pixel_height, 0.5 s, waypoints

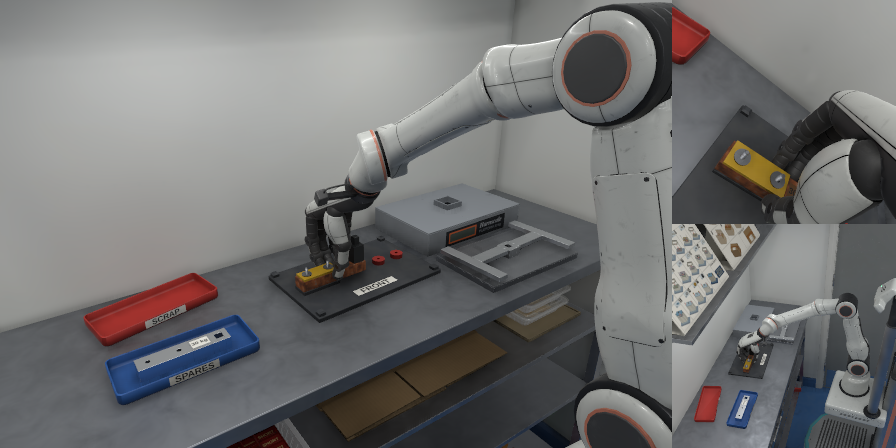R -25 481 889, 0 100 0, -57 0 82, 29, tips 22 41 177, 30 91 179, 6 91 178, -17 90 173, -39 92 155. Base. Camera 531, -1 40 92, 100 3 0

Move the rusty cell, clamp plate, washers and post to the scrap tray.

R329265049500500500483t502529490i499484494m500495497r500496499l500499500 B500500500
